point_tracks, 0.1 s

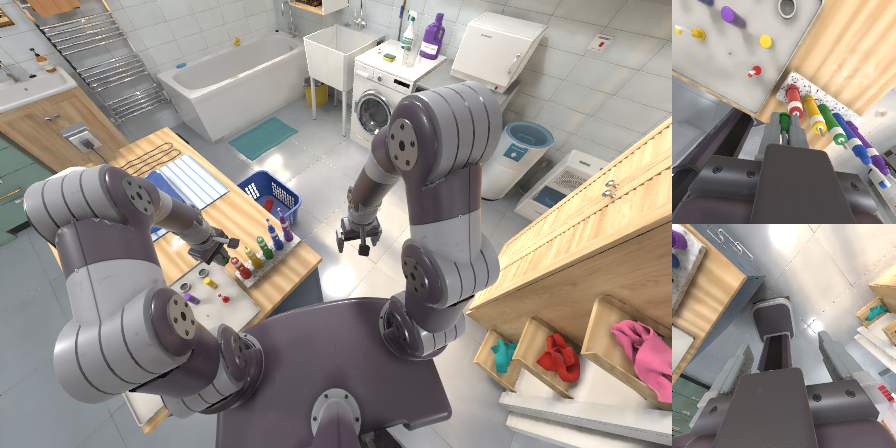R 64 61 700, 0 54 84, 98 -18 11, 94. L -360 112 732, 0 55 84, 34 -78 52, 15. Base. Camera 892, 0 -54 -84
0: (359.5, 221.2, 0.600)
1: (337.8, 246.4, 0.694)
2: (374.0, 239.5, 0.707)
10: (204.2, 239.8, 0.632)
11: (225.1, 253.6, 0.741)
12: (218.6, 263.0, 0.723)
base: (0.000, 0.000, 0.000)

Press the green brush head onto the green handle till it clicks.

0: (359.5, 221.2, 0.600)
1: (337.7, 246.4, 0.694)
2: (374.0, 239.5, 0.707)
10: (219.2, 225.5, 0.647)
11: (236.4, 243.0, 0.752)
12: (232.9, 248.1, 0.742)
base: (0.000, 0.000, -0.001)
